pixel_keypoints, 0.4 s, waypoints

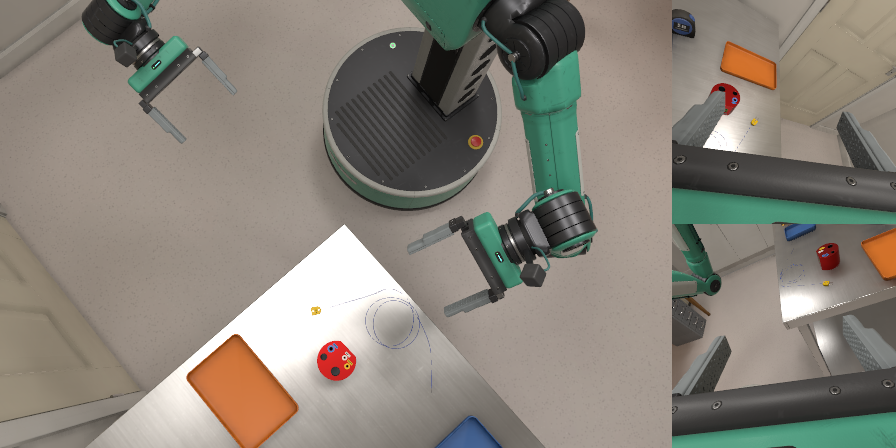R -224 -191 1049, 66 69 29, -74 67 8, 110. L 152 85 952, -85 43 32, -51 -82 -25, 110. Camera 2121, 0 -20 -98

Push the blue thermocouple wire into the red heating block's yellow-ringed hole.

R317252500396294500342371500 L663616568581636592636693597
